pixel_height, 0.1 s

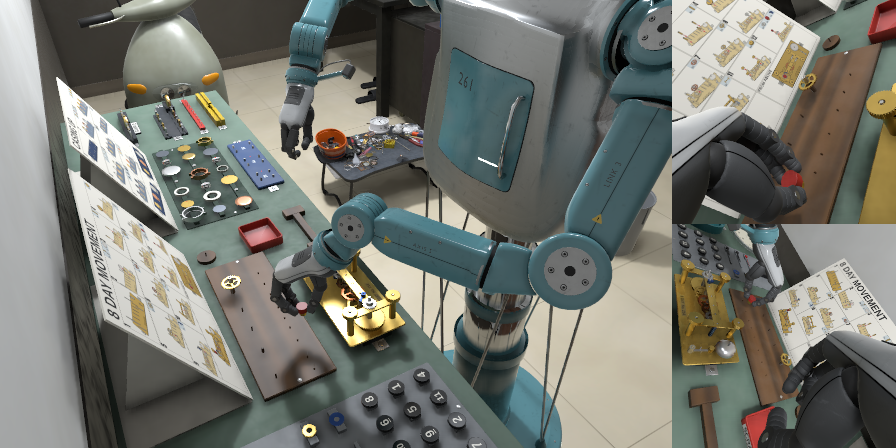R -94 521 962, 0 100 0, -39 0 -92, 9, tips 18 30 107, 18 64 107, 6 43 75. L -83 642 649, 1 100 0, 99 -1 -13, 11, tips 15 -34 124, 24 -60 125, 6 -61 125. Base. Camera 717, -2 59 81, 100 4 0

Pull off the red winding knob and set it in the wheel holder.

R299153196500500500501t500500500i500500500m500500500 L304318042500500501489t501485495i498508497m500507497
